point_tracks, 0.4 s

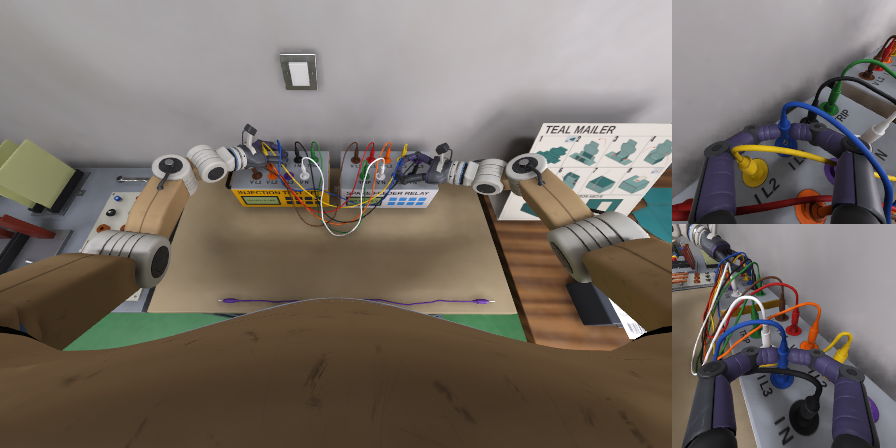R 183 -175 667, -81 -26 52, 50 -77 39, 6, tips 0 -12 130, 0 11 130. L -170 -233 700, 57 -39 73, 77 58 -29, 7, tips 0 13 130, 0 -11 131. Base. Head 0 63. Camera 671, 0 -45 -89
0: (438.8, 169.8, 0.605)
1: (394.6, 167.3, 0.662)
2: (398.0, 161.3, 0.672)
3: (0.000, -0.012, 0.130)
4: (0.000, 0.011, 0.130)
10: (248.0, 154.8, 0.613)
11: (283.5, 150.4, 0.696)
12: (277.5, 146.3, 0.704)
13: (0.000, 0.013, 0.130)
14: (0.000, -0.011, 0.131)
base: (0.000, 0.000, 0.000)
head: (0.000, 1.099)

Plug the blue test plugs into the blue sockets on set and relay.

0: (438.2, 170.8, 0.607)
1: (394.6, 167.7, 0.666)
2: (397.2, 163.2, 0.674)
3: (0.000, 0.003, 0.119)
4: (0.000, -0.013, 0.114)
10: (248.2, 156.1, 0.617)
11: (282.9, 151.0, 0.700)
12: (278.5, 147.9, 0.706)
13: (0.000, -0.006, 0.117)
14: (0.000, 0.017, 0.110)
head: (-0.003, 1.097)
